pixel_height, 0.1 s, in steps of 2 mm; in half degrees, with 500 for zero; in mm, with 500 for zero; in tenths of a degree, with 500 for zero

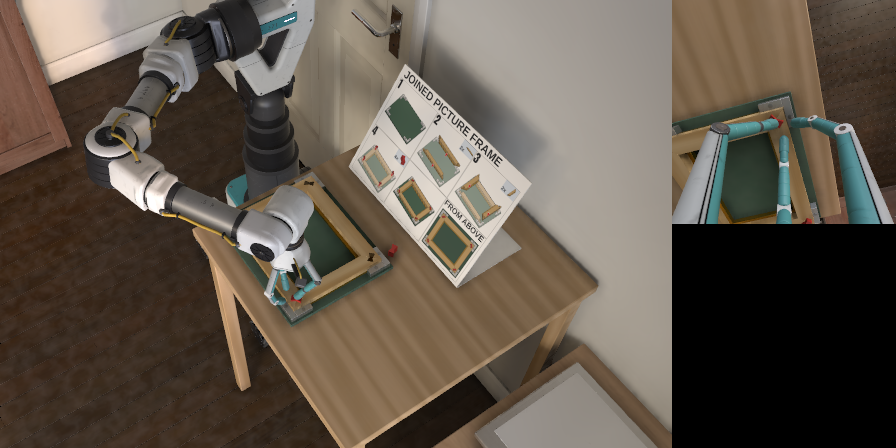R -91 1424 861, -4 100 1, -98 -4 19, 22, tips 0 -17 199, 16 9 200, -15 9 200. Base. Camera 2322, 1 81 59, 100 -1 0

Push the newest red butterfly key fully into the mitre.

R288292451498499500502t500497502i500500500m500500500 B500500500
